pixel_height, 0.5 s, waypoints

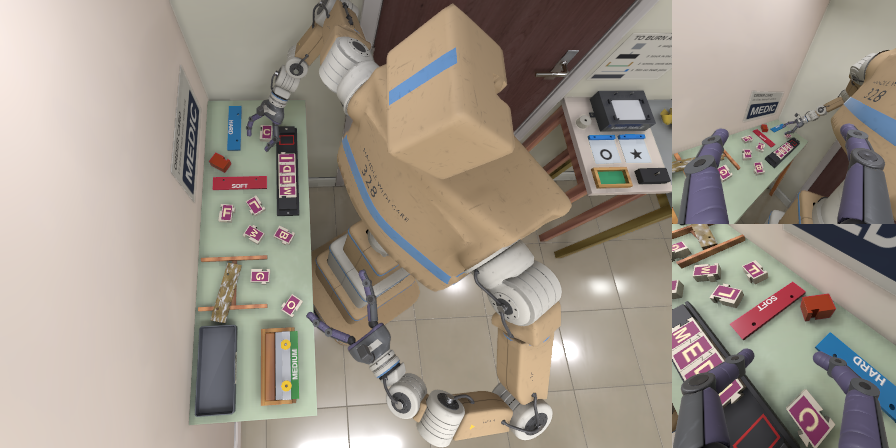R -192 1168 698, -45 73 -51, -75 0 66, 68, tips 0 -43 146, 0 42 146. L 57 821 112, -57 7 82, 73 -42 55, 126, tips 0 75 146, 0 -74 147. Base. Camera 1258, 6 95 32, 100 -7 0

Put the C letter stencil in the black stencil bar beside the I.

R268121076502561497501t500499500i500501500 L337296438500500500500 B500500500
